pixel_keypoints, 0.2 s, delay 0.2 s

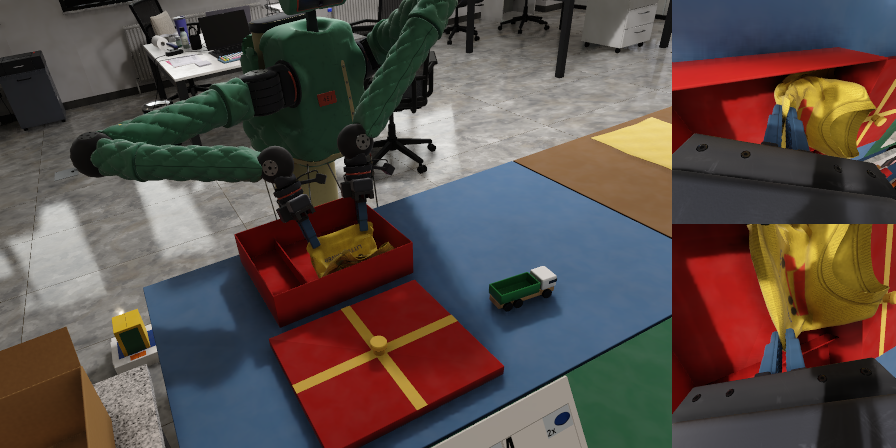R -54 45 1209, 42 89 19, 35 3 -94, 7. L 68 4 1250, 10 98 19, 15 18 -97, 7. Camera 761, -10 -84 -53

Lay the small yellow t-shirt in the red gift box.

R453463520471527525476529520 L518433520522503526521501519
